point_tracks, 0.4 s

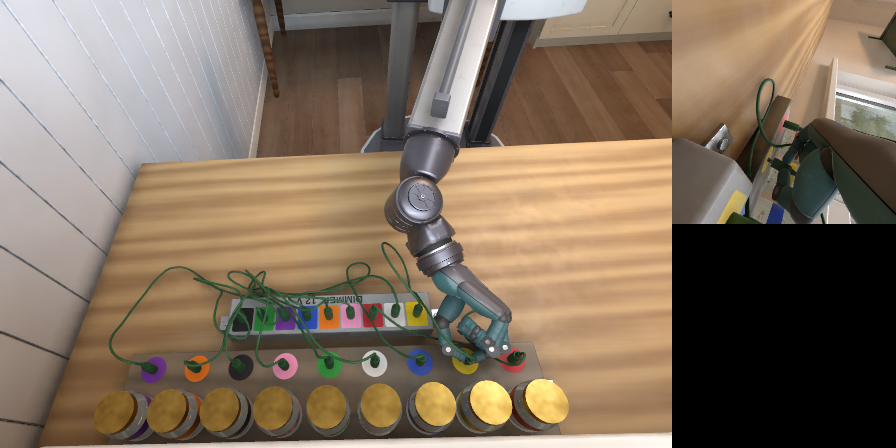R 179 191 502, -19 98 -9, 97 18 -18, 0, tips 16 37 105, 19 56 103, 7 33 70, -8 28 64, -17 31 56. Base. Camera 582, -5 -56 -83
0: (482.0, 276.9, 0.513)
1: (460.2, 363.3, 0.504)
2: (475.5, 367.0, 0.500)
3: (0.016, 0.037, 0.105)
4: (0.019, 0.056, 0.103)
5: (0.007, 0.033, 0.070)
6: (-0.008, 0.028, 0.064)
7: (-0.017, 0.031, 0.056)
base: (0.000, 0.000, 0.000)

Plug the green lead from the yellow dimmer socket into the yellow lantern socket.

0: (481.7, 274.8, 0.518)
1: (460.2, 360.3, 0.509)
2: (475.4, 363.9, 0.506)
3: (0.020, 0.058, 0.090)
4: (0.024, 0.038, 0.089)
6: (-0.008, 0.028, 0.062)
7: (-0.017, 0.031, 0.057)
